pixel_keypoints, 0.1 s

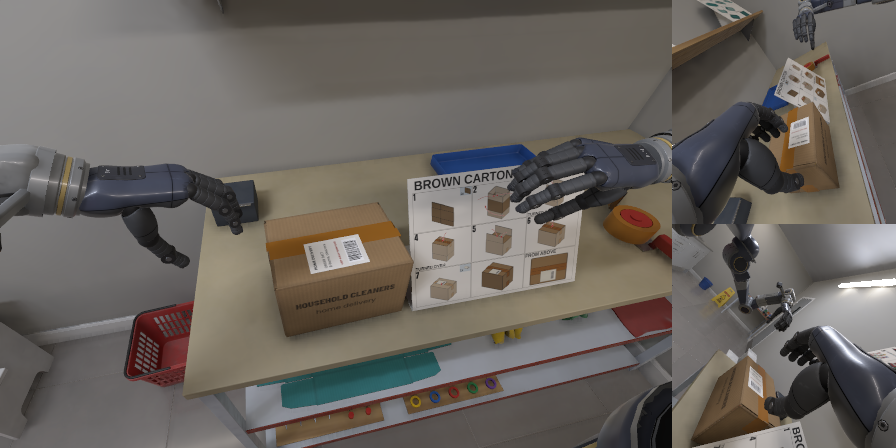R 279 -19 439, -66 48 58, -74 -25 -63, 62, tips 15 8 124, 21 85 126, 4 86 125, -13 86 121, -28 88 109. L -165 21 402, 32 62 71, -81 57 -14, 62, tips 15 -8 125, 21 -85 126, 4 -85 126, -13 -86 121, -28 -88 110. Base. Head -9 44. Camera 646, 0 -71 -70

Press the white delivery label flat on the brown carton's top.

done
